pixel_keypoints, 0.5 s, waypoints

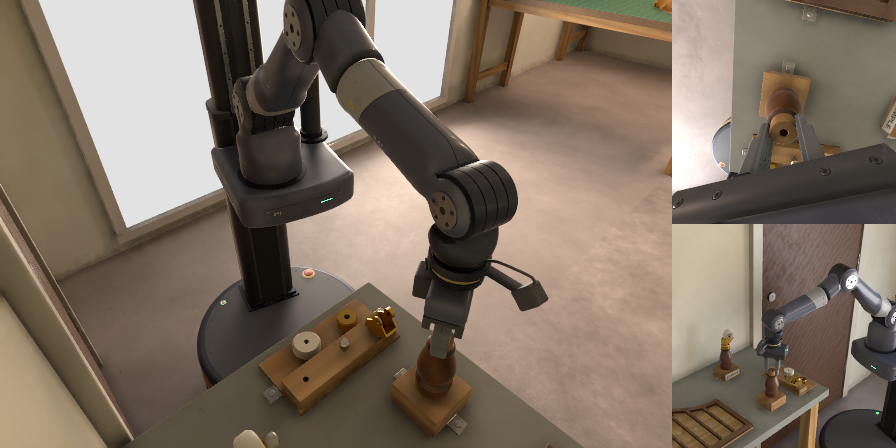R 141 151 595, 1 79 62, -37 58 -73, 29. Base. Camera 644, -1 -78 -62

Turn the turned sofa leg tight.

R618572501614645505594693496 B500500500
